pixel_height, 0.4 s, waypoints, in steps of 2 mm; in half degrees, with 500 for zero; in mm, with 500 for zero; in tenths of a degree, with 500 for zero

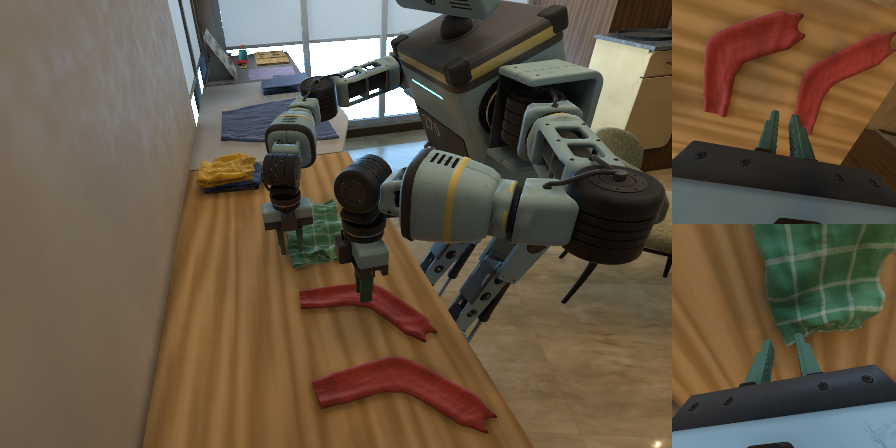R -130 594 812, 0 100 0, 98 0 20, 30. L 30 493 541, 0 100 -1, 23 -1 -97, 16. Base. Camera 1445, -2 55 84, 100 4 0

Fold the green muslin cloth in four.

R293258407500497500500 L363289476 B500500500
